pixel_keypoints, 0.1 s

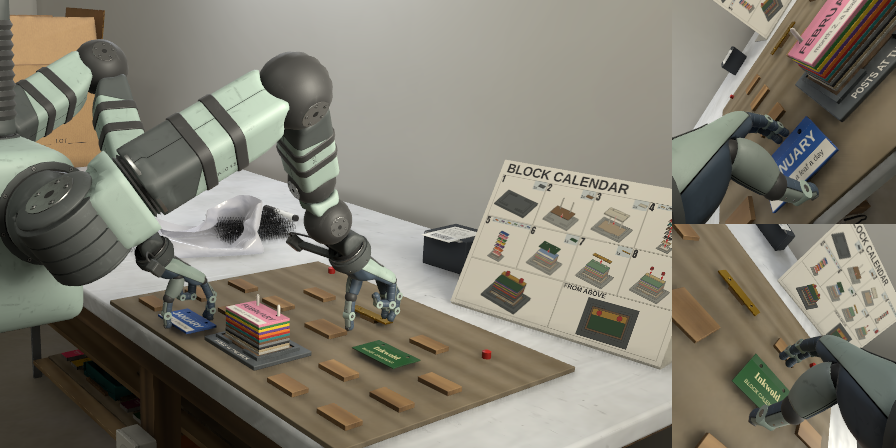R 53 149 1411, -2 97 25, 78 -14 61, 66, tips 12 0 104, 20 79 105, 6 79 105, -8 34 55. L -251 159 1522, -3 97 26, -79 13 -60, 64, tips 13 -1 104, 20 -77 105, 5 -78 105, -8 -34 55. Base. Camera 566, 4 -97 -25

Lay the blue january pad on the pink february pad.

R548537498526654500564638498t500501500i500500500m500500500r500500500 L352540501334647503372634499t500495500i500506500m500505500r500500500 B500500500
